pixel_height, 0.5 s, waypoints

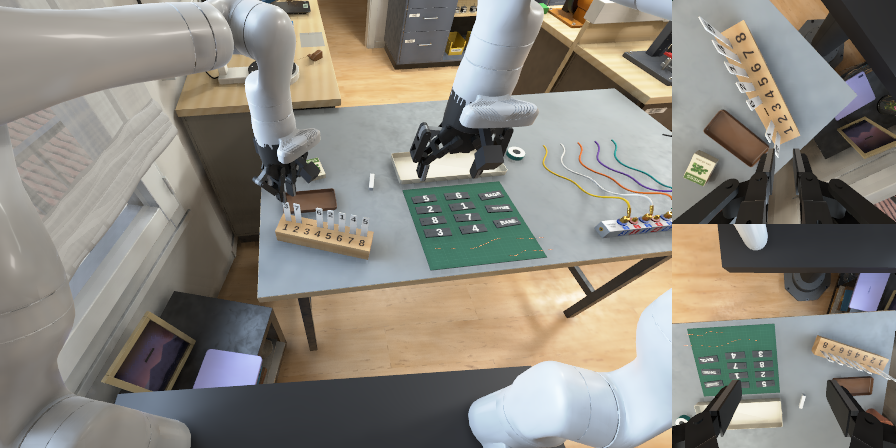R 196 365 396, 0 100 0, -100 0 -6, 85. L -109 481 464, 0 100 -1, -65 -1 -76, 20. Camera 659, 0 79 61, 100 0 0

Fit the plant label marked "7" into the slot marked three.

R448170294 L295193145501448500500
